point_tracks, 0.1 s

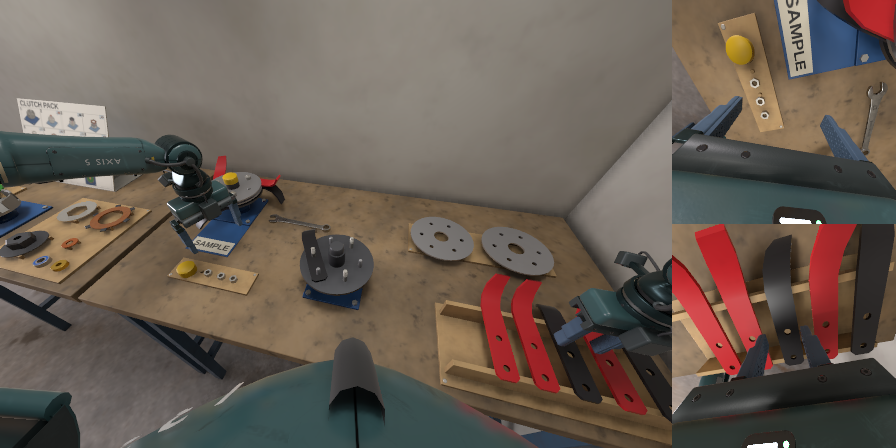R 425 204 405, 0 72 69, 97 16 -16, 46. L -294 24 576, -1 73 69, 62 -53 57, 110. Base. Camera 527, 0 -73 -68
0: (644.2, 308.0, 0.322)
1: (559.0, 336.1, 0.410)
2: (602.3, 345.2, 0.399)
10: (196.5, 192.9, 0.493)
11: (238.4, 218.9, 0.613)
12: (189.9, 248.3, 0.539)
base: (0.000, 0.000, 0.000)

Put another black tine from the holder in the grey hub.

0: (648.1, 309.3, 0.321)
1: (562.2, 337.2, 0.409)
2: (606.0, 346.4, 0.398)
10: (196.5, 192.9, 0.494)
11: (238.4, 218.8, 0.613)
12: (189.9, 248.2, 0.539)
